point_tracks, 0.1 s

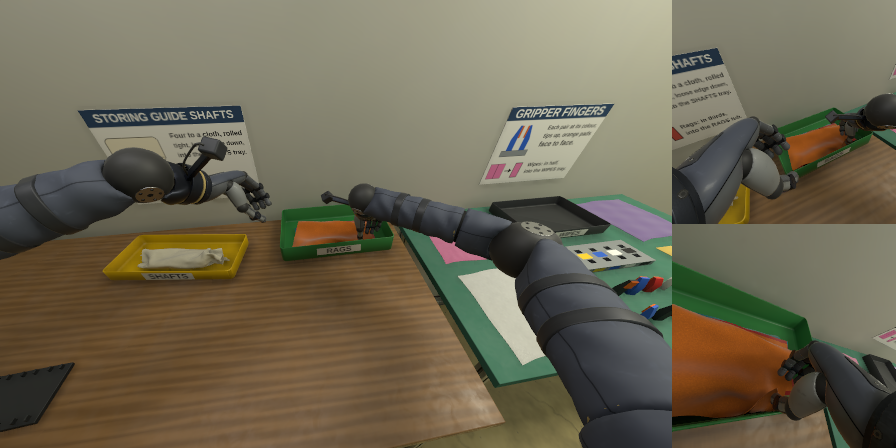R 86 32 732, 0 79 61, 33 -58 75, 27, tips 15 26 124, 21 68 125, 4 68 126, -13 68 122, -28 70 109. L -163 -33 499, 49 58 65, 6 72 -69, 34, tips 15 -22 124, 21 -71 125, 4 -71 125, -12 -72 122, -28 -74 109. Base. Head -3 38. Camera 1378, 0 -79 -62
0: (364.2, 201.5, 0.658)
1: (359.4, 237.2, 0.714)
2: (363.0, 228.4, 0.750)
3: (0.015, 0.026, 0.124)
4: (0.021, 0.068, 0.125)
5: (0.004, 0.068, 0.126)
6: (-0.013, 0.068, 0.122)
7: (-0.028, 0.070, 0.109)
10: (217.0, 168.5, 0.421)
11: (259.8, 216.9, 0.480)
12: (263.8, 200.5, 0.517)
13: (0.015, -0.022, 0.124)
14: (0.021, -0.071, 0.125)
15: (0.004, -0.071, 0.125)
16: (-0.012, -0.072, 0.122)
17: (-0.028, -0.074, 0.109)
base: (0.000, 0.000, 0.000)
head: (-0.052, 0.662)

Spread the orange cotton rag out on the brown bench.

0: (363.6, 202.6, 0.656)
1: (359.2, 237.5, 0.715)
2: (362.2, 230.2, 0.744)
3: (0.015, 0.032, 0.124)
4: (0.021, 0.063, 0.125)
5: (0.004, 0.065, 0.125)
6: (-0.013, 0.063, 0.121)
7: (-0.028, 0.065, 0.109)
10: (216.8, 168.6, 0.421)
11: (259.7, 216.9, 0.480)
12: (263.6, 200.6, 0.517)
15: (0.004, -0.072, 0.125)
16: (-0.012, -0.073, 0.122)
head: (-0.052, 0.661)
